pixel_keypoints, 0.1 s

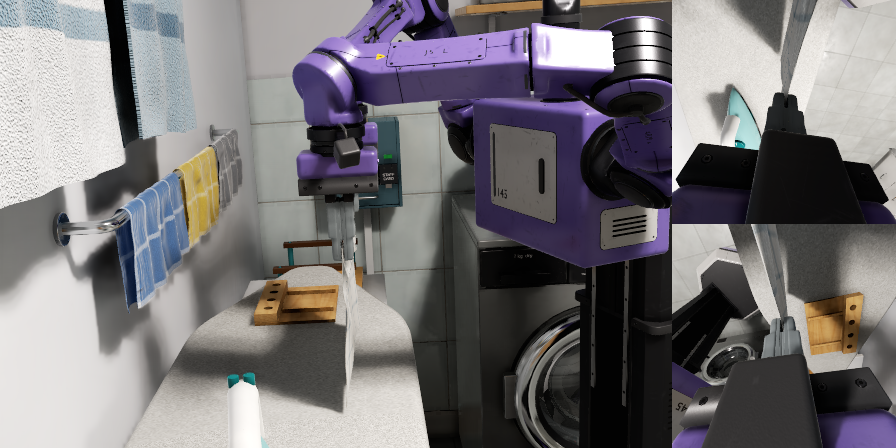R 23 -32 1215, 6 97 23, -100 5 7, 3. L 9 30 961, 6 97 23, 100 -5 -7, 3. Base. Camera 612, -7 -97 -23

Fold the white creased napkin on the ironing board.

R509354500522467500505468500 L500392500517534500495536500 B500500500
